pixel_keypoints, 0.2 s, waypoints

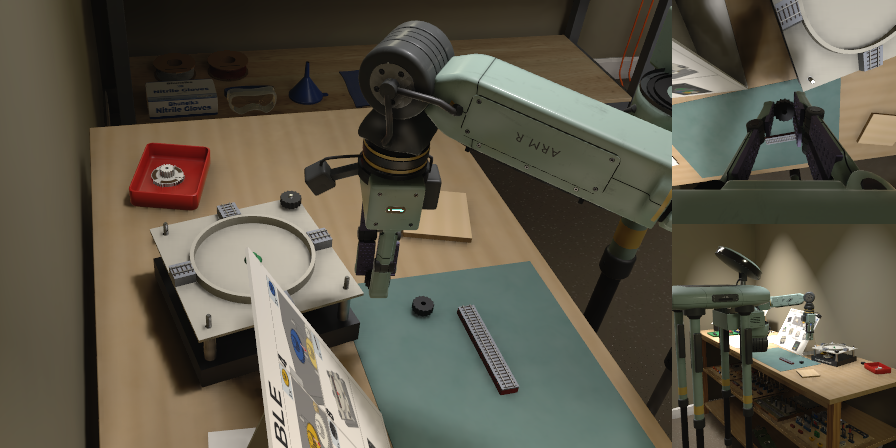R 46 52 827, -7 77 64, -5 -64 77, 24. Base. Camera 703, 7 -77 -63

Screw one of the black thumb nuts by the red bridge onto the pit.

R494428478490574491484556468 B500500500
